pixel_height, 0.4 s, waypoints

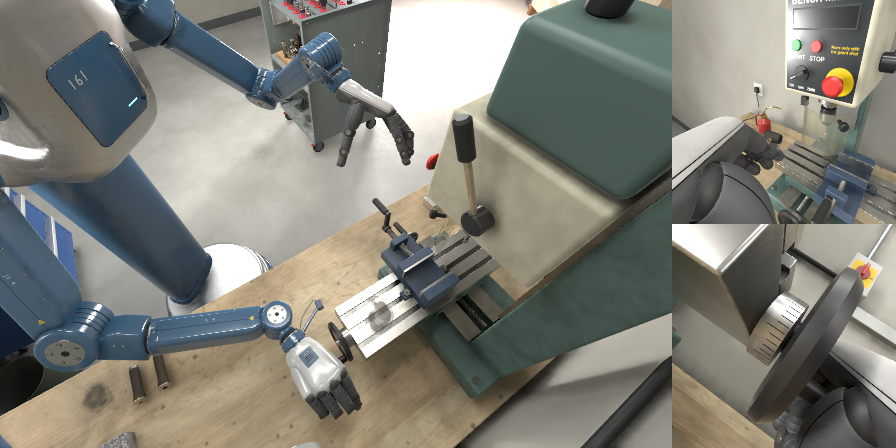R 15 853 62, 51 65 -56, 44 -76 -48, 0, tips 30 63 114, 24 73 173, 9 62 106, -14 57 94, -31 55 84. L 77 550 581, 2 81 -58, -100 7 6, 136, tips 21 16 175, 30 -149 177, 6 -149 178, -18 -150 173, -40 -147 146. Camera 921, -3 82 57, 100 3 0

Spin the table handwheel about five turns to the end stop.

R348391137502500501500t500501500i495499499m500500500r500499501 L372158372t500500500i500500500m500500500
